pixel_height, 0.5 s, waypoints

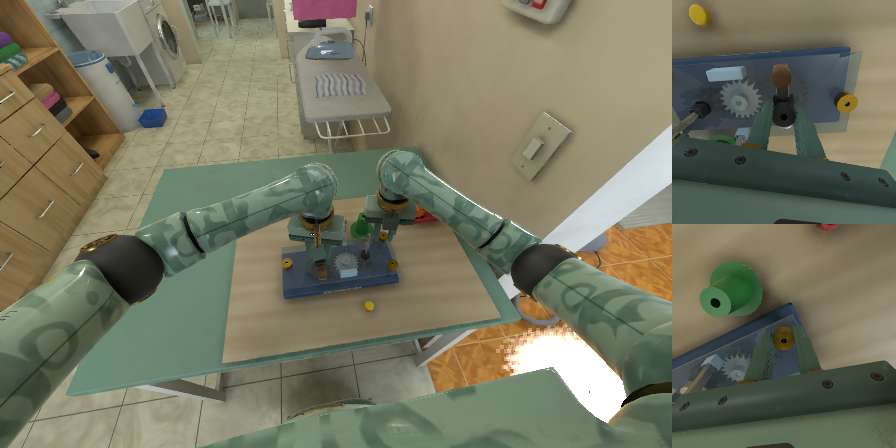R 123 518 382, 0 100 0, 100 0 -7, 25. L -39 498 314, -1 100 -1, -99 0 14, 26. Base. Head -10 51. Camera 602, 0 78 63, 100 0 0

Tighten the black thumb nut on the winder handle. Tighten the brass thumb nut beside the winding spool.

R382234085501517500476 L318253104500516500474 B500500500 E500500
